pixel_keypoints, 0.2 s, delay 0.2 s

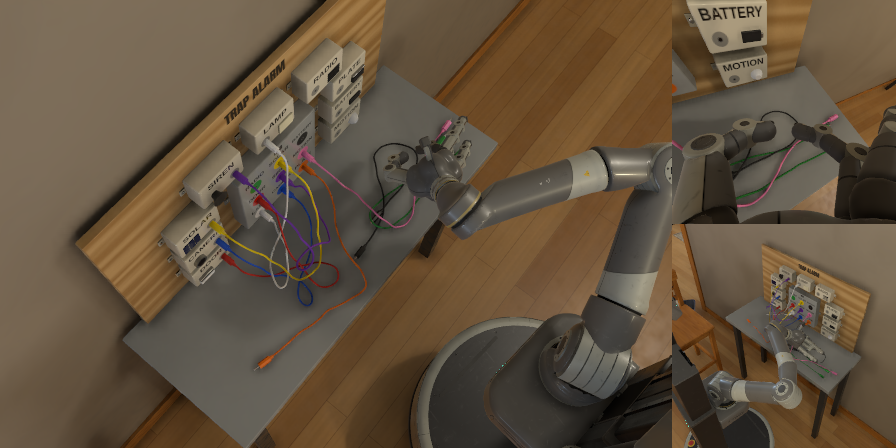R 163 -157 1527, -28 -49 83, 92 -38 9, 18, tips 0 -22 158, 30 125 157, 0 20 160, -30 124 157. Base. Camera 1490, 3 -38 -92

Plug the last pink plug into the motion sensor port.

R591404547587370548601371543t500499500i500500500m500500500r500500500 B500500500
